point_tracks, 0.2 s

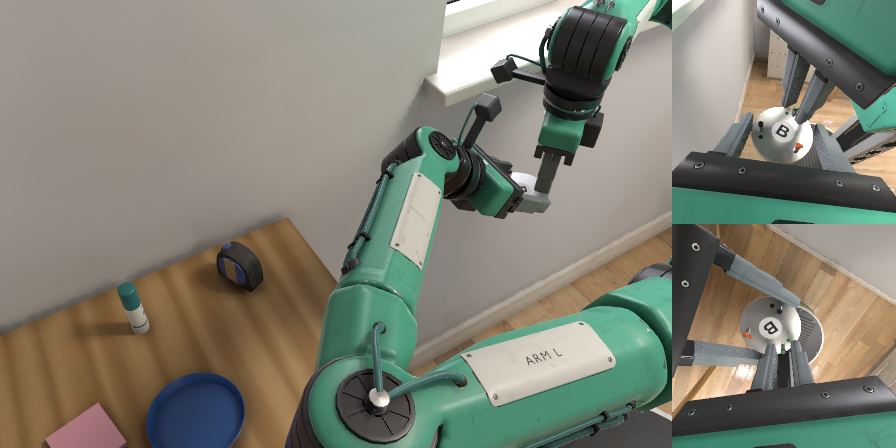R 291 -64 874, 0 69 72, 38 -67 64, 17. L 260 -53 881, 77 8 63, 44 65 -62, 74. Camera 1645, 0 -69 -73
0: (567.2, 105.8, 0.787)
1: (542.0, 185.5, 0.862)
2: (546.4, 168.8, 0.886)
10: (465.5, 173.9, 0.805)
11: (541.7, 206.1, 0.852)
12: (499.6, 165.2, 0.911)

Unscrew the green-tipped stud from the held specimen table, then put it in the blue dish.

0: (566.7, 105.5, 0.787)
1: (538.9, 184.4, 0.863)
2: (548.7, 169.4, 0.885)
10: (465.5, 173.7, 0.804)
11: (539.5, 203.5, 0.854)
12: (501.8, 166.9, 0.907)
